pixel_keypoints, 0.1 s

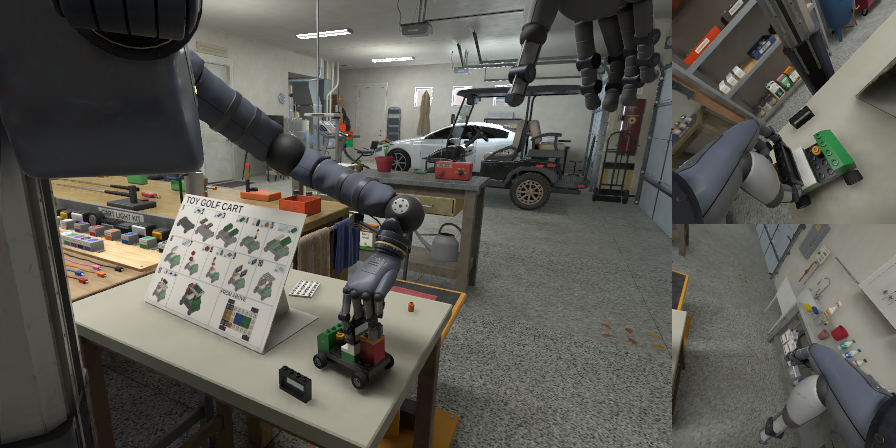R 218 -125 381, -1 97 25, 92 -9 39, 96, tips 15 -12 123, 21 106 124, 4 106 125, -13 107 122, -28 104 102. L 46 186 715, -1 97 25, 67 -18 72, 39, tips 15 -10 124, 16 -82 125, 7 -45 63, -10 -43 56, -22 -42 50. Base. Camera 458, 1 -97 -25

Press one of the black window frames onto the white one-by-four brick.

R742118500 L526558500532644493517657508t500492499i500508499m500500500r500500500l500500500 B500500500
